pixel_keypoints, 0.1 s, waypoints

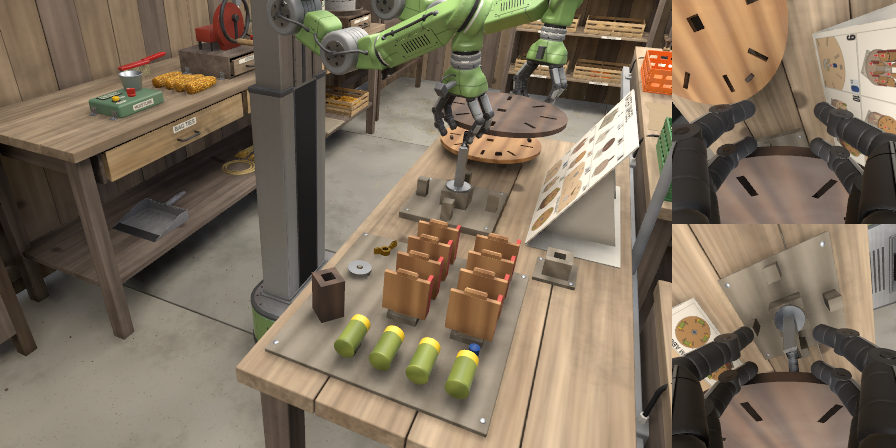R 279 -207 1122, 9 80 59, -69 -38 61, 50, tips 18 -33 146, 18 33 146, -18 33 146, -18 -33 147. L 524 -328 1326, -10 89 44, 70 38 -61, 50, tips 18 33 147, 18 -33 147, -18 -33 146, -18 33 147. Base. Camera 1414, 1 -86 -52

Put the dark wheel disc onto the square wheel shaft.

R617284470630371469599358474t500500500i500500500m500500501r500501499 L702244474704323471676312476t500500500i500501500m500501500r500500500 B500500500
